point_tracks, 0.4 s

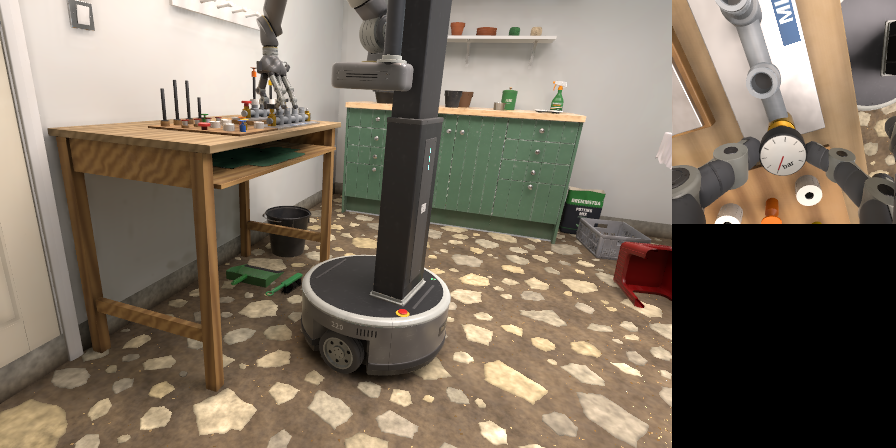R -253 -475 1576, -2 96 30, 77 20 -60, 36, tips 0 -32 175, 30 99 175, 0 28 177, -30 99 175. Base. Camera 999, 5 -95 -32
0: (269.9, 70.2, 1.541)
1: (266.1, 102.5, 1.593)
2: (275.7, 102.8, 1.559)
3: (0.000, -0.032, 0.175)
4: (0.030, 0.099, 0.175)
5: (0.000, 0.028, 0.177)
6: (-0.030, 0.099, 0.175)
base: (0.000, 0.000, 0.000)

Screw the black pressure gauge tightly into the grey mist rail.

0: (270.0, 70.4, 1.541)
1: (268.0, 102.8, 1.591)
2: (273.6, 103.0, 1.561)
3: (0.000, -0.015, 0.170)
5: (0.000, 0.001, 0.167)
